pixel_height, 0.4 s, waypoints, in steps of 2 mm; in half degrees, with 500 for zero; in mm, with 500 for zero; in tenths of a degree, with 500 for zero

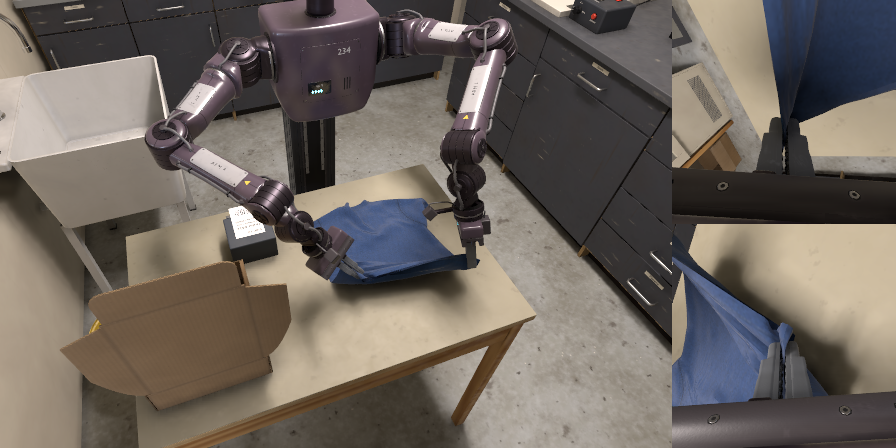R 50 871 636, 66 75 -2, -56 48 -68, 3. L 323 854 654, 18 91 -37, 13 35 93, 3. Base. Camera 1759, 0 74 67, 100 0 0

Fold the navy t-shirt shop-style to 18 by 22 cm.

R363292429509518499502 L478287432495509497497 B500500500
